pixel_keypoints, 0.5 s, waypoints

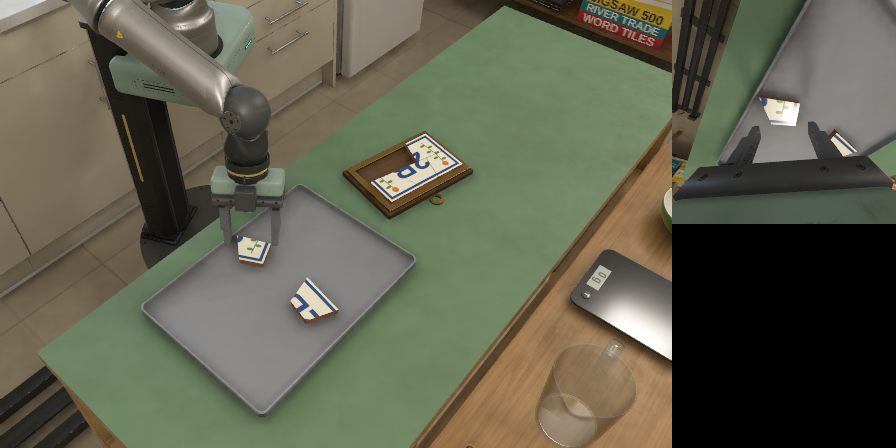R -141 20 1051, -3 82 57, 100 4 -1, 68. Camera 864, 2 -66 -75

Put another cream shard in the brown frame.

R414446525391534524442537524
